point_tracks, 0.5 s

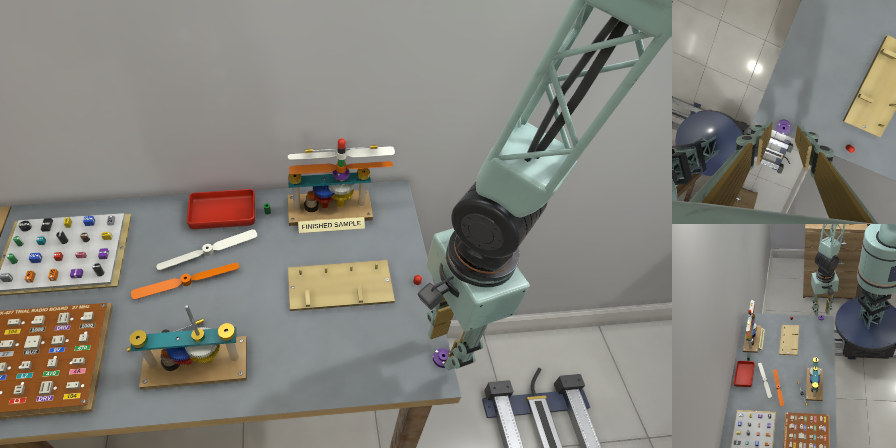R 185 196 895, -1 63 78, -35 -73 58, 48. Base. Camera 879, 1 -63 -78
0: (461.5, 304.3, 0.802)
1: (457.1, 359.5, 0.875)
2: (437.8, 324.3, 0.915)
base: (0.000, 0.000, 0.000)

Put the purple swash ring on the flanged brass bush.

0: (460.0, 306.1, 0.806)
1: (456.7, 360.8, 0.880)
2: (437.1, 325.9, 0.919)
